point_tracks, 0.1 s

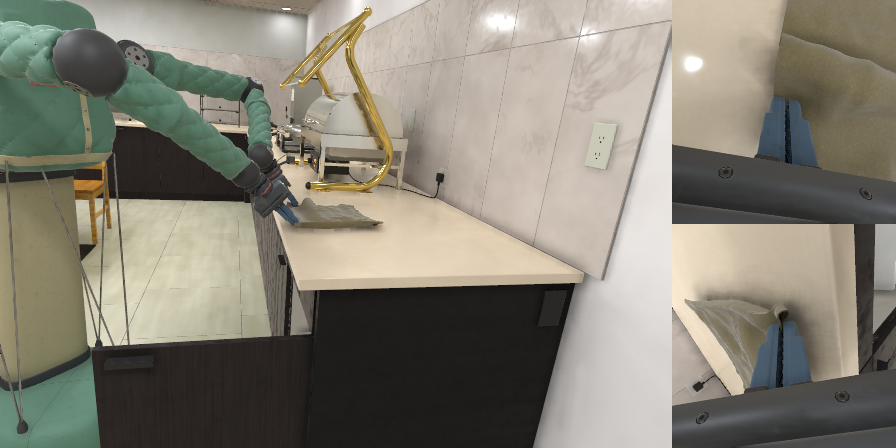R -132 -11 1286, 64 66 40, -74 67 5, 2. L -153 -80 1530, 52 75 42, 33 28 -90, 2. Camera 1248, 8 -96 -28
0: (265.2, 192.5, 1.238)
1: (295.1, 216.9, 1.285)
2: (289.8, 221.8, 1.286)
10: (274.6, 175.3, 1.480)
11: (294.2, 201.8, 1.520)
12: (292.8, 200.5, 1.540)

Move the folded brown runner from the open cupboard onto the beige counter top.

0: (265.4, 192.8, 1.237)
1: (297.0, 215.5, 1.284)
2: (288.2, 223.7, 1.286)
10: (274.7, 175.4, 1.480)
11: (294.8, 202.4, 1.514)
12: (292.4, 200.1, 1.547)
